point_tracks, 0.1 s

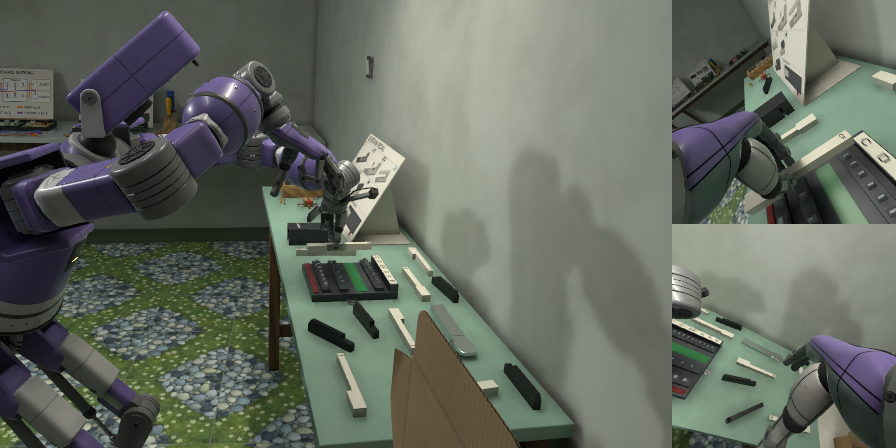R -58 -60 1091, -5 95 32, 100 5 -1, 96, tips 15 -12 123, 24 105 124, 6 106 125, -10 40 66. L -2 45 1474, -5 94 33, 18 33 -93, 8, tips 15 -33 124, 24 -56 126, 6 -57 125, -10 -42 56. Base. Camera 1415, 5 -95 -32
0: (306.7, 129.1, 1.053)
1: (274.5, 190.2, 1.091)
2: (335.0, 193.3, 1.090)
3: (0.015, -0.012, 0.123)
4: (0.024, 0.105, 0.124)
5: (0.006, 0.106, 0.125)
6: (-0.010, 0.040, 0.066)
10: (336.5, 196.1, 1.435)
11: (335.3, 242.5, 1.461)
12: (333.4, 238.7, 1.488)
13: (0.015, -0.033, 0.124)
14: (0.024, -0.056, 0.126)
15: (0.006, -0.057, 0.125)
16: (-0.010, -0.042, 0.056)
base: (0.000, 0.000, 0.000)

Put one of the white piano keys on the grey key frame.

0: (306.6, 128.9, 1.053)
1: (274.5, 190.0, 1.092)
2: (335.0, 193.1, 1.090)
4: (0.023, 0.106, 0.124)
6: (-0.010, 0.040, 0.067)
10: (336.2, 200.8, 1.438)
11: (334.9, 246.5, 1.468)
12: (333.5, 243.7, 1.486)
13: (0.016, -0.044, 0.121)
14: (0.022, -0.051, 0.124)
15: (0.006, -0.051, 0.123)
